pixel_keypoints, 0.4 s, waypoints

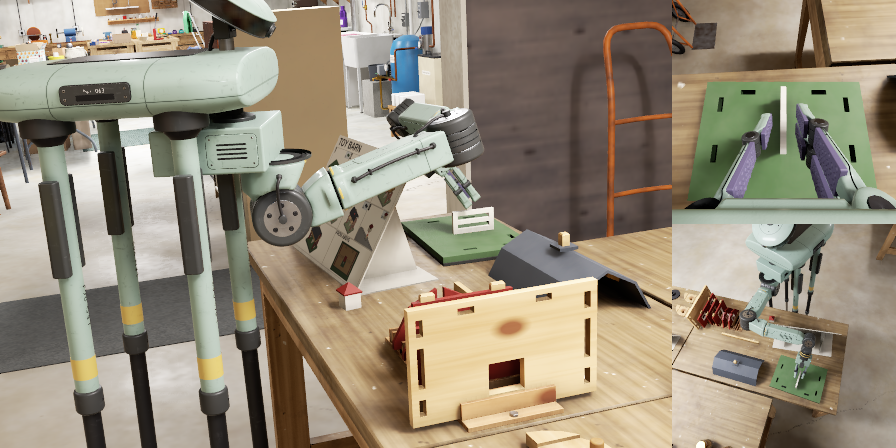R 312 -68 2080, 61 72 32, 21 24 -95, 30. Base. Camera 614, -7 -96 -26

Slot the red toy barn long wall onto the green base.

R597375430622433433630440431 B500500500
